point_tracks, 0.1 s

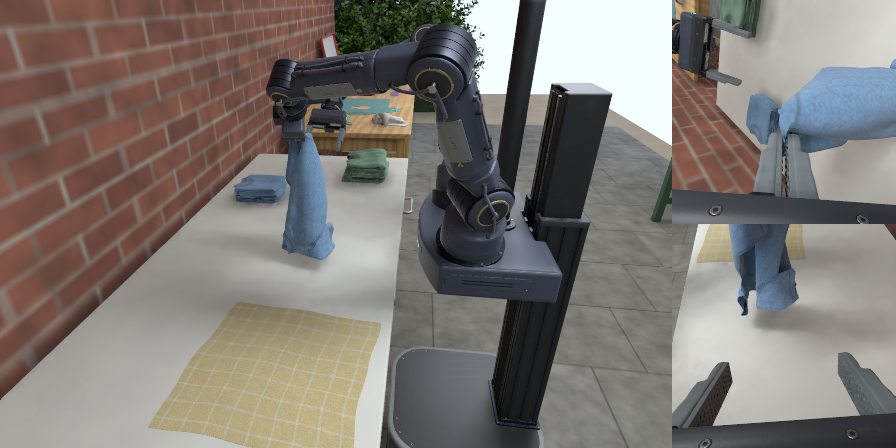R -43 -246 1357, -20 91 -36, -97 -13 20, 90. L -92 -219 1065, 2 25 97, 3 97 -25, 3. Base. Camera 1457, -3 -89 -46
0: (329.1, 112.6, 1.400)
1: (338.4, 145.9, 1.346)
2: (304.3, 142.4, 1.367)
10: (291.6, 108.4, 0.949)
11: (297.2, 137.5, 1.062)
12: (297.2, 129.0, 1.068)
base: (0.000, 0.000, 0.000)

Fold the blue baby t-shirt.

10: (291.6, 108.4, 0.949)
11: (297.2, 137.0, 1.062)
12: (297.2, 129.4, 1.067)
